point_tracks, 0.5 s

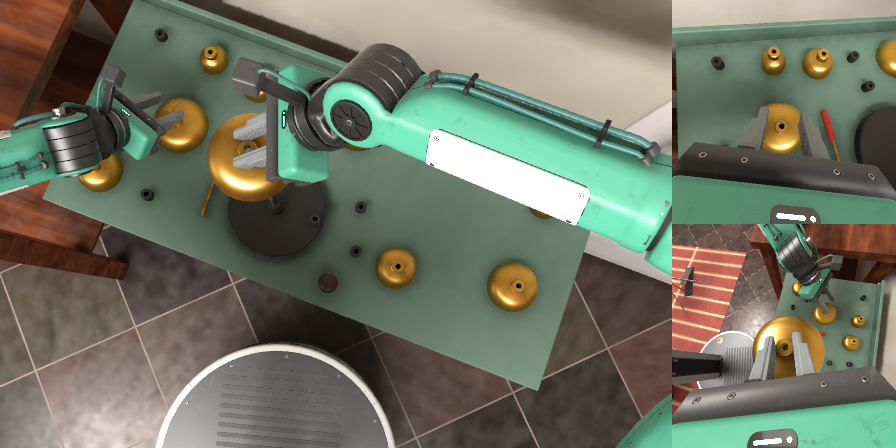R -101 -87 706, -65 13 75, -1 -99 15, 22. L -280 -189 1023, 40 -39 83, 78 63 -8, 38. Base. Camera 1081, 1 -14 -99
0: (311.1, 119.9, 0.616)
1: (245.0, 164.3, 0.703)
2: (245.4, 128.6, 0.709)
10: (113.3, 126.3, 0.923)
11: (177.7, 118.3, 1.020)
12: (150.8, 96.5, 1.025)
base: (0.000, 0.000, 0.000)

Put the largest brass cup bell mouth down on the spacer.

0: (312.6, 128.3, 0.633)
1: (247.9, 161.3, 0.721)
2: (248.0, 144.5, 0.725)
10: (113.3, 126.3, 0.923)
11: (177.6, 118.3, 1.020)
12: (150.8, 96.5, 1.025)
